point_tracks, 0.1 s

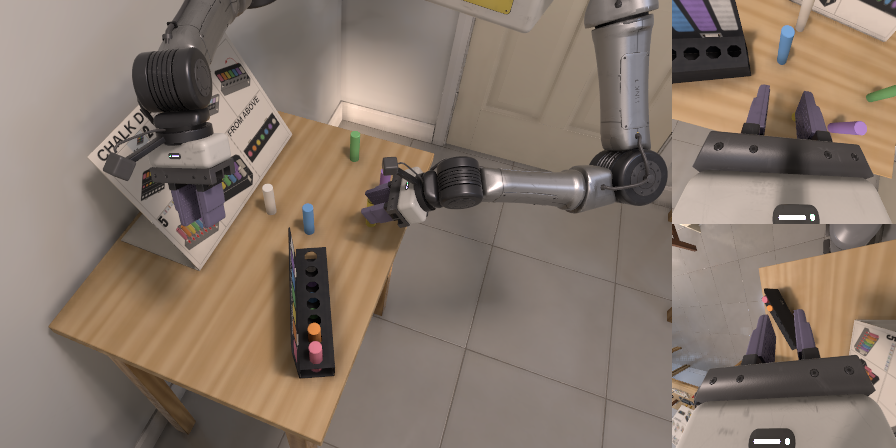R -179 -14 680, 10 92 37, -91 -6 40, 26. L 71 -34 964, -81 20 55, 20 -78 59, 34. Base. Camera 867, 0 -60 -80
0: (182.2, 123.3, 0.635)
1: (215.2, 213.5, 0.671)
2: (187.4, 211.5, 0.689)
10: (430.2, 189.8, 0.898)
11: (374.7, 194.3, 0.980)
12: (370.2, 216.1, 0.948)
base: (0.000, 0.000, 0.000)

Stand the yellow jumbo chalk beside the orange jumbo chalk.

0: (182.1, 123.3, 0.635)
1: (215.1, 213.5, 0.671)
2: (187.3, 211.5, 0.689)
10: (435.9, 176.2, 0.917)
11: (382.0, 180.1, 1.002)
12: (376.6, 200.8, 0.970)
